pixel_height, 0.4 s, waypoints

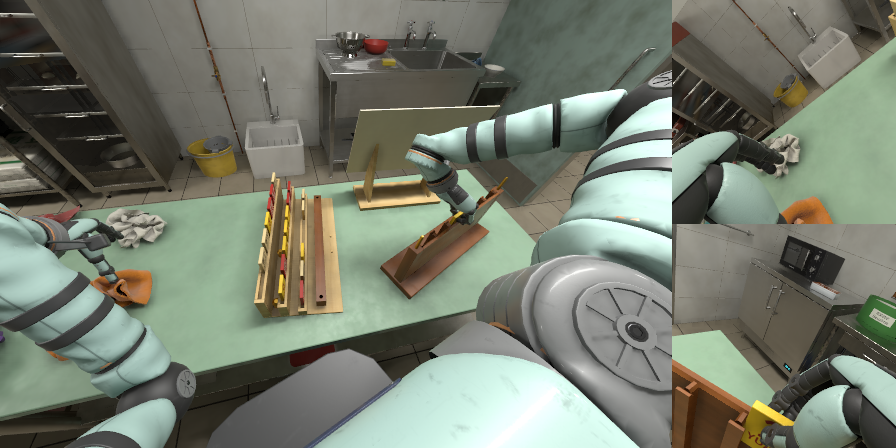R 330 414 383, 34 91 22, 59 -3 -81, 3, tips 12 31 104, 20 47 105, 5 47 105. L -390 367 216, 0 100 0, 48 0 -88, 81, tips 13 10 103, 18 -89 104, 3 -90 105. Base. Head -29 46. Camera 605, 3 77 64, 100 -4 0

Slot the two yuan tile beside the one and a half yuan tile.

R458213197500500500503t500499500i500502500m500501500 L113255238 B500500500
